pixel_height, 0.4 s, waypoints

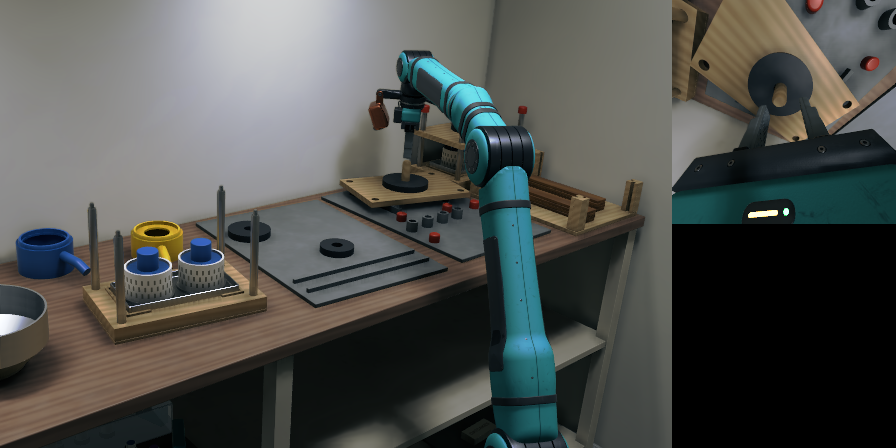R 226 606 2132, 0 100 3, -11 3 -99, 43. Base. Camera 749, 2 36 93, 100 -6 0

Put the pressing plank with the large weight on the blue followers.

R407149143497501499503 B500500500
